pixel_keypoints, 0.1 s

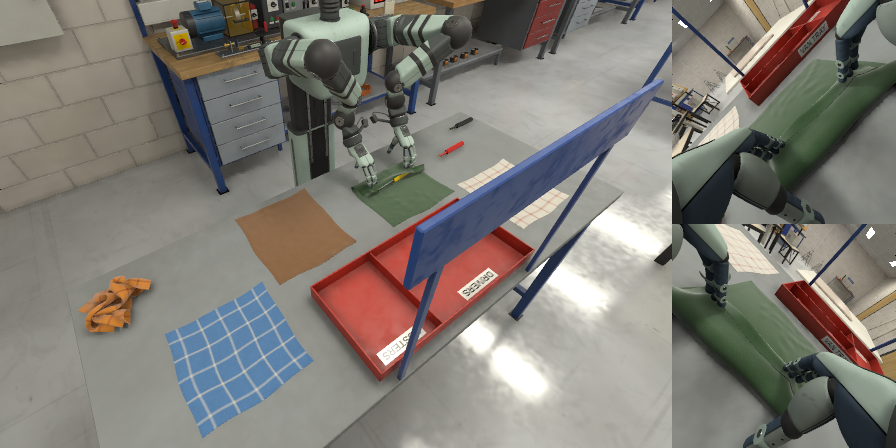R 102 -173 1177, 6 61 79, 57 63 -52, 81, tips 12 -11 103, 18 88 105, 3 89 106, -10 90 103. L 225 -239 1239, -12 70 71, -57 -63 52, 81, tips 12 10 103, 18 -87 105, 3 -89 105, -11 -90 102. Base. Camera 770, -1 -69 -72

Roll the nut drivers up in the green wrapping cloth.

R529384503t500500500i500501500m500500500r500500500 L569358503t500500500i500499500m500501500r500500500
